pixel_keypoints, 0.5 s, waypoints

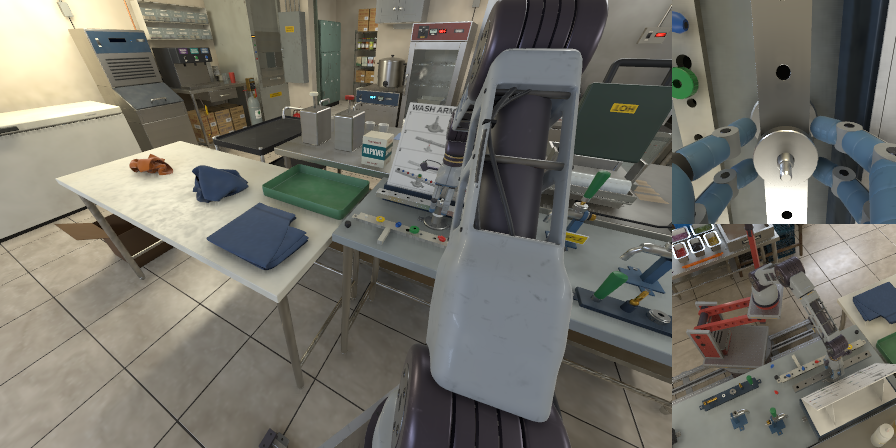R 346 -61 805, 1 79 61, 48 -53 69, 41, tips 18 -28 147, 18 28 146, -18 29 147, -18 -29 147. Base. Head -31 37. Camera 1388, 0 -80 -60

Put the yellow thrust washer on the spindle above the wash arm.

R600402422587456467595443444t500501500i500500500m500500500r500500500 B500500500
